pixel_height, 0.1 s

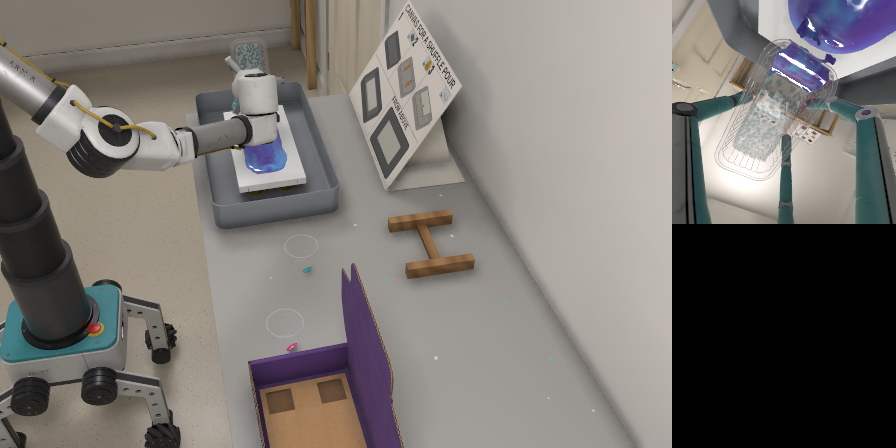R -219 891 1485, -21 43 88, -97 0 -23, 75, tips 0 -55 200, 31 23 200, -31 23 199. Base. Camera 1044, 0 67 74, 100 0 0

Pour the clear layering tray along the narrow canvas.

R244077158510501502485t500506500i500495500m499497500
